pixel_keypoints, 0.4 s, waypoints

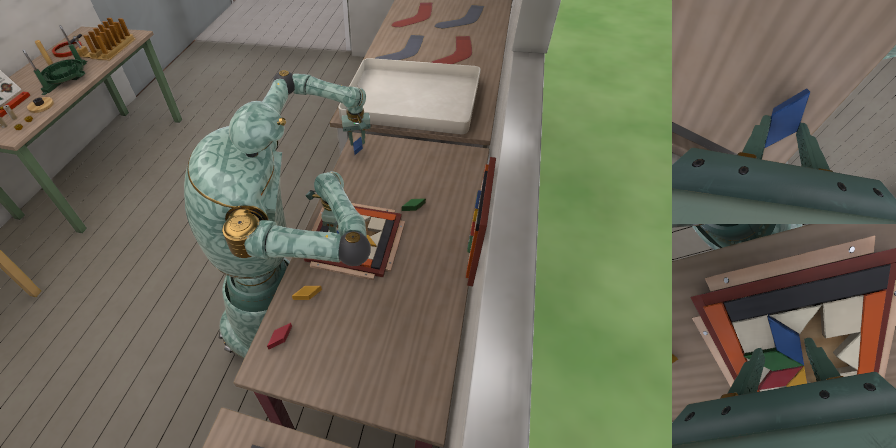R 4 18 1578, 12 67 73, 28 -73 62, 56. L 90 -345 1904, 10 67 74, -99 12 2, 37. Base. Camera 1242, -9 -67 -74

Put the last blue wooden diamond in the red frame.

R499494460503543461503517465 L521347458517385462527384459 B500500500
